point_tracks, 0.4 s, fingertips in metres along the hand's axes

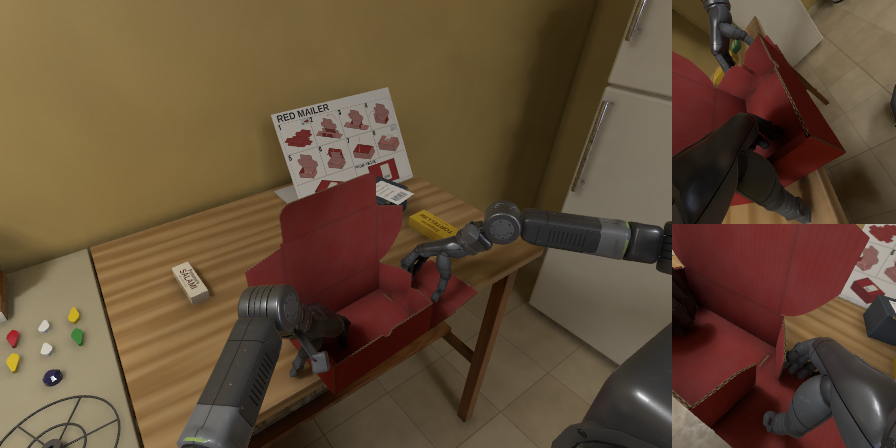R 183 138 890, -27 93 26, -75 -37 55, 61, tips 15 9 124, 21 85 125, 4 84 125, -13 85 122, -28 88 109. L -30 246 765, -12 77 63, -77 33 -55, 96, tips 15 11 123, 20 -104 125, 4 -106 124, -13 -96 121, -28 -96 106. Base. Camera 1496, -2 -82 -57
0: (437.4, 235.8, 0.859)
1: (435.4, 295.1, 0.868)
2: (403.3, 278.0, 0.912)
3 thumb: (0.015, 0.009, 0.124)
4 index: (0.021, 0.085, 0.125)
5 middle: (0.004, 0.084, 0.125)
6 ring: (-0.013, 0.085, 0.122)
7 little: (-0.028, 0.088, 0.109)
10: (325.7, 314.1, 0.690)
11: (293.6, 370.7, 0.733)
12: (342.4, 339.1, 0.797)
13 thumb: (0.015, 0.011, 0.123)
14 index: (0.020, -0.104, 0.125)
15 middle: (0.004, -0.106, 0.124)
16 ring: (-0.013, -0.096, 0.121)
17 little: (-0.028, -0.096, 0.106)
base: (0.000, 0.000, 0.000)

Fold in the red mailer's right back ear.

0: (428.1, 252.4, 0.818)
1: (421.4, 313.0, 0.834)
2: (390.8, 291.8, 0.878)
4 index: (0.021, 0.083, 0.126)
10: (328.0, 318.8, 0.699)
11: (296.0, 374.3, 0.739)
12: (339.9, 347.1, 0.801)
13 thumb: (0.015, 0.007, 0.125)
14 index: (0.021, -0.101, 0.126)
15 middle: (0.004, -0.100, 0.126)
16 ring: (-0.013, -0.095, 0.121)
17 little: (-0.028, -0.096, 0.107)
